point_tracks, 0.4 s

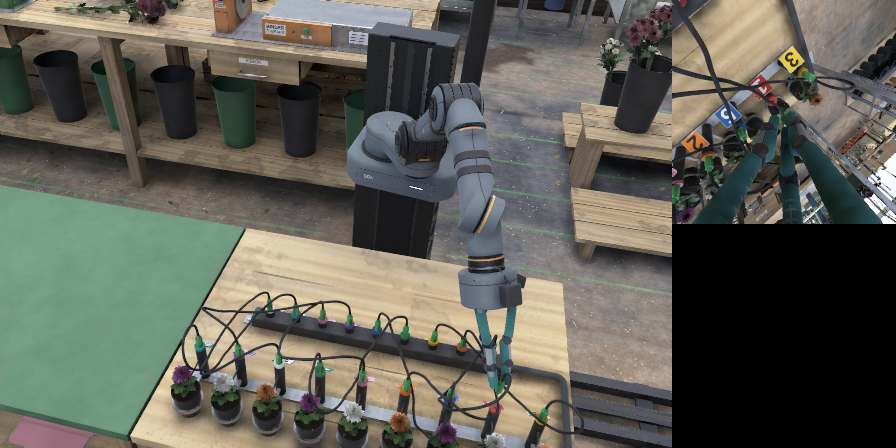R 290 276 1069, 12 99 10, 98 -11 -14, 15. Base. Camera 1861, 2 -78 -63
0: (489.7, 311.8, 1.057)
1: (486.1, 377.4, 1.071)
2: (506.1, 376.1, 1.067)
base: (0.000, 0.000, 0.000)

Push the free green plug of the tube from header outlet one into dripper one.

0: (488.5, 320.5, 1.072)
1: (489.0, 385.1, 1.084)
2: (500.3, 384.4, 1.081)
